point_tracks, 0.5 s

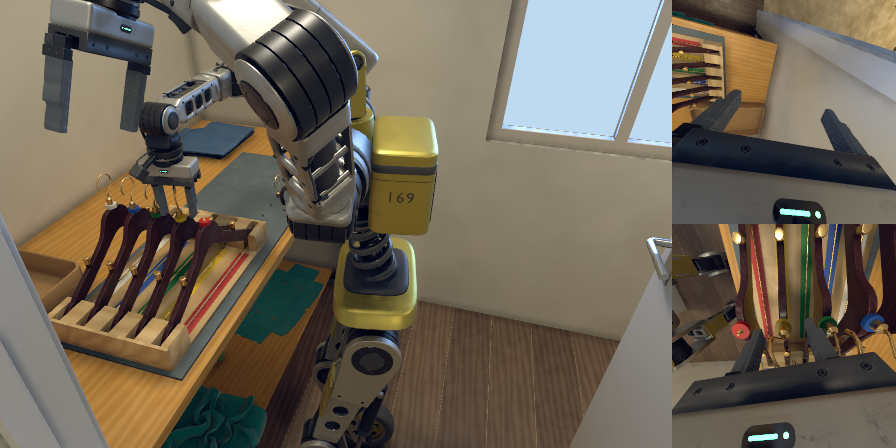R -343 -30 1037, 0 83 56, -99 -7 11, 55. L -277 -119 550, -22 95 24, -21 19 -96, 110. Base. Camera 1166, 0 -83 -56
0: (166.6, 159.2, 0.970)
1: (194.1, 210.2, 1.033)
2: (161.1, 207.8, 1.041)
10: (107.0, 10.7, 0.522)
11: (51.9, 118.8, 0.488)
12: (131.0, 120.6, 0.613)
base: (0.000, 0.000, 0.000)

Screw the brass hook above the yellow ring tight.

0: (166.8, 159.1, 0.970)
1: (195.2, 206.1, 1.046)
2: (159.6, 211.8, 1.027)
